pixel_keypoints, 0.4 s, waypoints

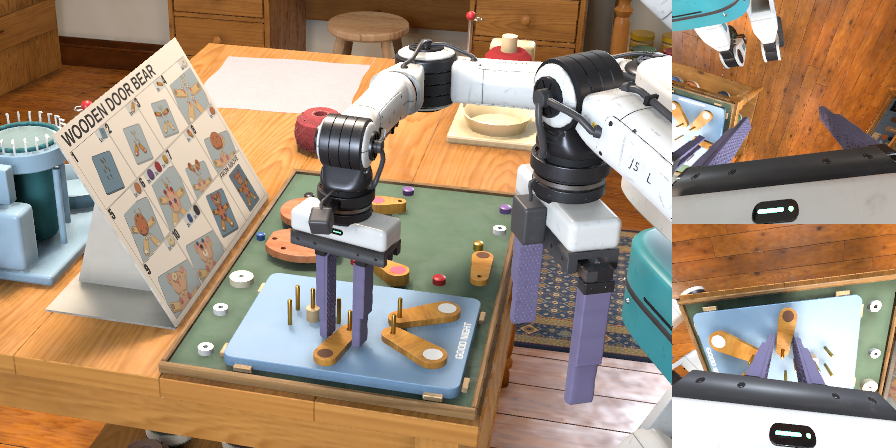R 10 135 1411, -1 89 45, -88 -22 42, 34. L 203 117 1054, -1 89 45, 21 44 -87, 128. Camera 1601, 1 -89 -45

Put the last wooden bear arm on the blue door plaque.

R516474490533609491494595488 L724516500
